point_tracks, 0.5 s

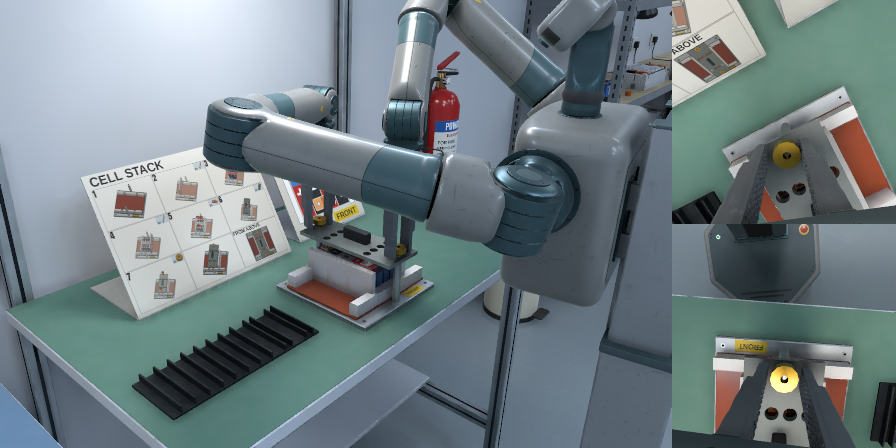R 124 49 1216, -1 92 40, -72 27 -64, 36. L -39 -8 1344, -1 92 40, 88 -19 44, 37. Base. Camera 1510, 1 -92 -40
0: (400.0, 190.9, 1.168)
1: (406.2, 243.4, 1.234)
2: (387.8, 251.7, 1.198)
10: (317.0, 167.3, 1.296)
11: (328.8, 216.8, 1.357)
12: (305.7, 221.6, 1.331)
base: (0.000, 0.000, 0.000)

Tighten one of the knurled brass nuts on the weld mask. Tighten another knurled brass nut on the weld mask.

0: (400.5, 190.5, 1.167)
1: (390.5, 241.7, 1.238)
2: (405.0, 252.7, 1.191)
10: (317.6, 166.6, 1.295)
11: (315.9, 213.6, 1.369)
12: (319.6, 223.6, 1.318)
base: (0.000, 0.000, -0.001)
